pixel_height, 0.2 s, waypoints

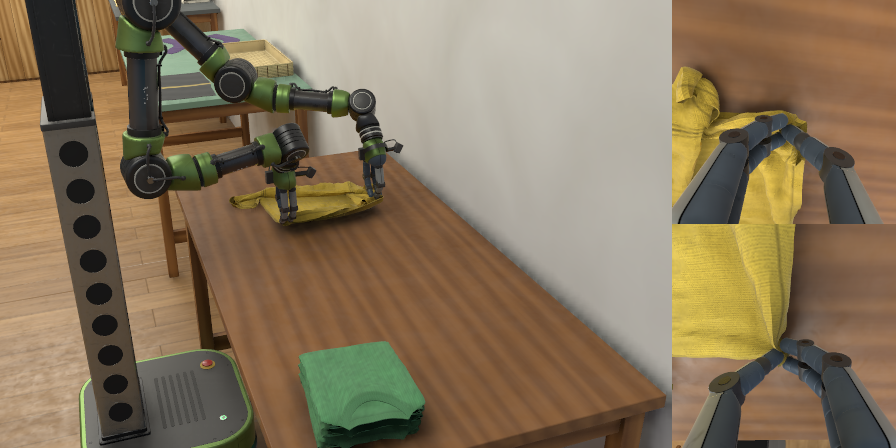R -151 830 1788, 0 100 0, 38 0 -92, 0, tips 0 -9 146, 12 4 147, -12 5 147. L 87 816 1901, 4 100 -1, 33 -2 -94, 0, tips 0 6 146, 12 -4 148, -12 -4 148. Base. Camera 876, -1 43 90, 100 3 0

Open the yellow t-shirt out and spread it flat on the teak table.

R276217050500504500500t500515493i500489495m500490495 L378194059498501496501t500483491i500515493m500514493 B500500500
